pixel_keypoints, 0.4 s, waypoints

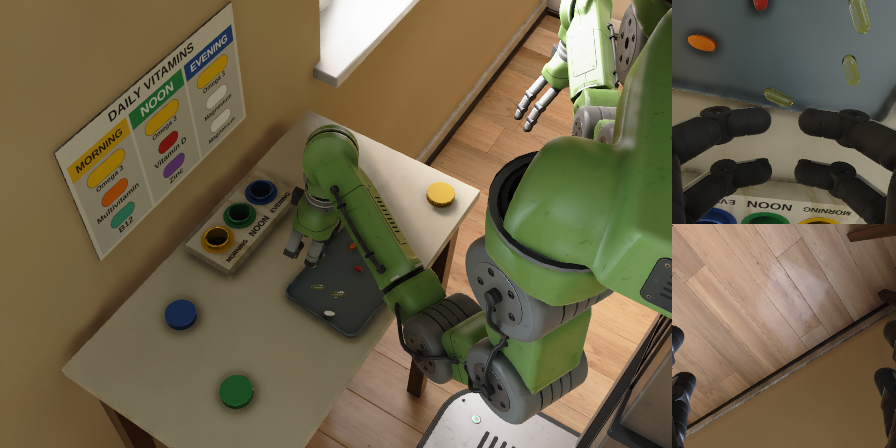R 451 -233 1616, 0 61 80, -93 30 -23, 126, tips 18 -74 147, 18 74 147, -18 74 147, -18 -74 147. L -40 39 1345, -13 54 83, -44 72 -54, 15, tips 18 16 131, 18 -16 131, -18 -15 131, -18 15 130. Base. Camera 1144, 0 -60 -80

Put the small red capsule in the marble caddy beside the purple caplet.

R730263500r500500500 L519495510507564509514544507t500500500i500500500m500500500r500500500 B500500500
